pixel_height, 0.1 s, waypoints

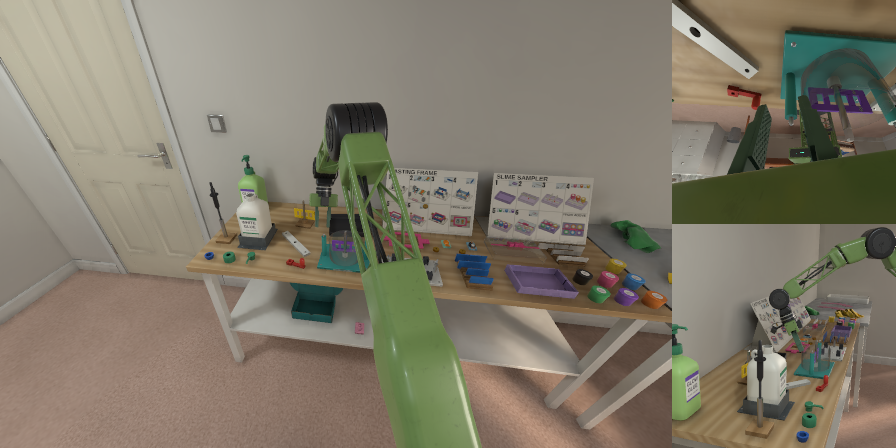R -57 597 893, -4 90 -43, 98 12 16, 35. Base. Head -12 33. Camera 718, 0 54 84, 100 0 0

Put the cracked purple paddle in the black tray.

R334223151462521490500 B500500500 E505500
